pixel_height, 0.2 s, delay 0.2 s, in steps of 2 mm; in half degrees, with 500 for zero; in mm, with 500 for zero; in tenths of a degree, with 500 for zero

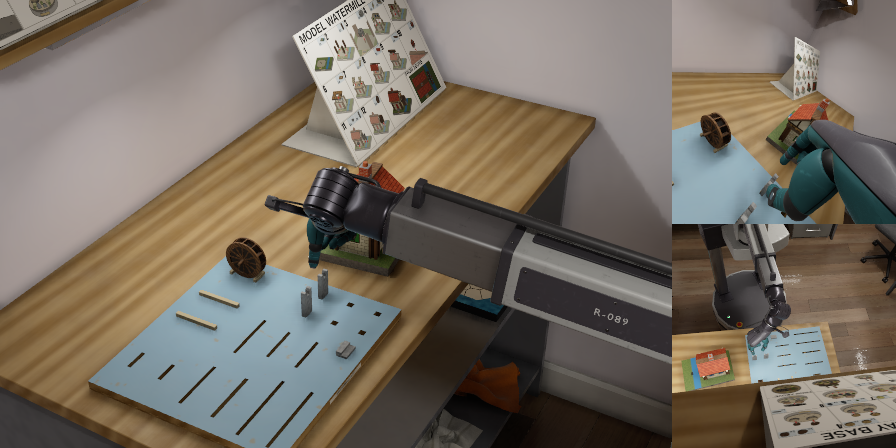R -45 984 1380, -19 98 9, 23 -4 97, 14, tips 15 25 122, 15 70 123, 7 36 87, -9 31 78, -18 32 70. Base. Camera 1954, -1 56 83, 100 2 0

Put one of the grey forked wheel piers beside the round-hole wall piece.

R307273475498529505501t500500500i500500500m500500500r500500499l501500500
